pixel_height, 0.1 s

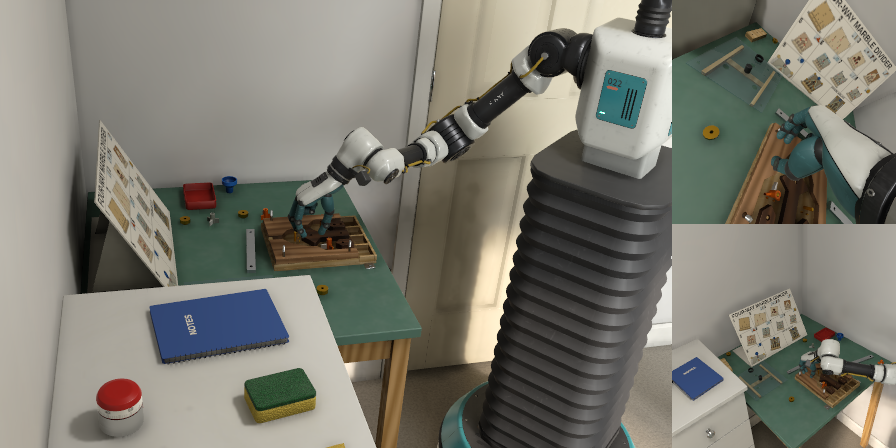R -2 877 1532, 0 100 0, -98 0 -21, 28, tips 15 26 124, 23 68 125, 6 68 126, -10 40 66, -21 39 60. Base. Camera 978, 3 49 87, 100 -6 0

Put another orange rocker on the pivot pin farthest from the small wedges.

R310230099500500500501t500499500m500500500r500500500l499500499 B525488459
